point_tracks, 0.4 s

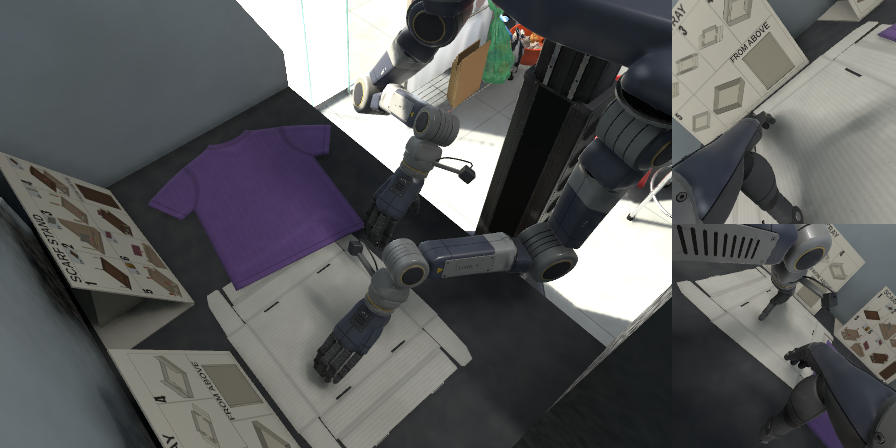R 134 8 1092, 5 57 82, -70 61 -38, 96, tips 15 -12 123, 21 106 124, 4 106 126, -13 107 122, -28 104 102. L 32 242 1017, 4 59 81, 76 -54 36, 96, tips 15 37 106, 21 -130 107, 4 -130 108, -13 -131 105, -31 -125 83. Base. Camera 1738, -4 -58 -82
0: (400.2, 192.2, 0.994)
1: (414.2, 210.6, 1.114)
2: (379.2, 243.3, 1.070)
3: (0.015, -0.012, 0.123)
4: (0.021, 0.106, 0.124)
5: (0.004, 0.106, 0.126)
6: (-0.013, 0.107, 0.122)
7: (-0.028, 0.104, 0.102)
10: (350.1, 317.2, 0.920)
11: (372.1, 325.7, 1.038)
12: (328.6, 361.6, 0.996)
13: (0.015, 0.037, 0.106)
14: (0.021, -0.130, 0.107)
15: (0.004, -0.130, 0.108)
16: (-0.013, -0.131, 0.105)
17: (-0.031, -0.125, 0.083)
base: (0.000, 0.000, 0.000)

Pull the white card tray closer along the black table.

0: (400.3, 192.2, 0.994)
1: (414.2, 210.6, 1.114)
2: (379.1, 243.3, 1.070)
3: (0.015, -0.011, 0.123)
10: (350.3, 319.0, 0.925)
11: (372.1, 327.3, 1.043)
12: (328.8, 363.0, 1.001)
13: (0.014, 0.036, 0.106)
